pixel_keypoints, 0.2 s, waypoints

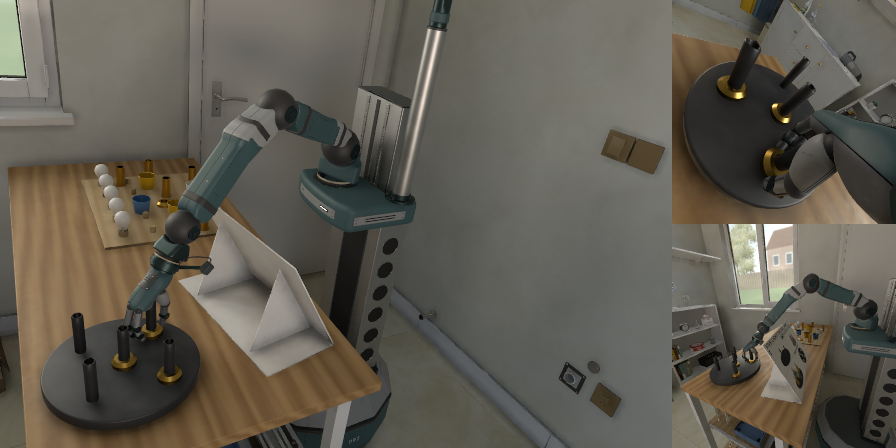R -409 231 1107, -10 86 49, -59 35 -73, 40, tips 14 16 124, 21 71 125, 4 71 125. Base. Camera 796, 14 -88 -44

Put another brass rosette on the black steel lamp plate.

R310589500327643502302666498t500498500i500502500m500502500 B500500500
